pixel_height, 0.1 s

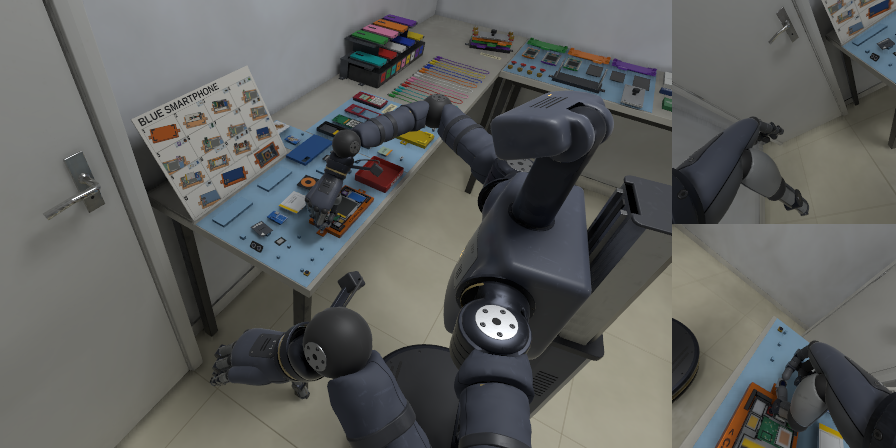R 24 762 783, 2 100 -1, -54 0 -84, 4, tips 18 32 107, 18 58 109, 7 44 65, -10 41 59, -21 41 53. L -64 581 274, 0 100 0, 93 0 -37, 96, tips 15 12 123, 21 -106 124, 4 -106 125, -13 -107 122, -28 -104 102. Base. Camera 800, 5 69 72, 100 -7 0

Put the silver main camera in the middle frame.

R334221034499502499496t500504498i501494497m500500500r499500500l500500500 L266375219 B500500500
